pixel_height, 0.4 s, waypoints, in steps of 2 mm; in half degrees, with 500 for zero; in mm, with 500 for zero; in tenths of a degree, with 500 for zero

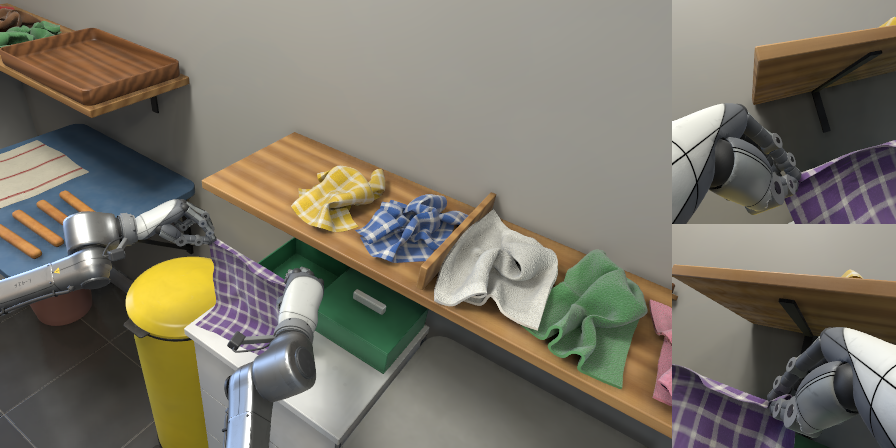R -36 707 731, -14 62 77, 34 -70 62, 0, tips 18 48 133, 26 59 136, 7 55 134, -11 47 60. L -223 708 868, 73 67 16, -48 66 -57, 0, tips 18 -48 132, 26 -56 135, 6 -55 134, -11 -46 61. Base. Camera 1637, 4 60 80, 100 -7 0

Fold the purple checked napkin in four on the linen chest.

R299289451505502501500t501516493i497489495m499492496r500499501 L217241451502498496500t501485494i497508496m499507497r500501500 B500500500
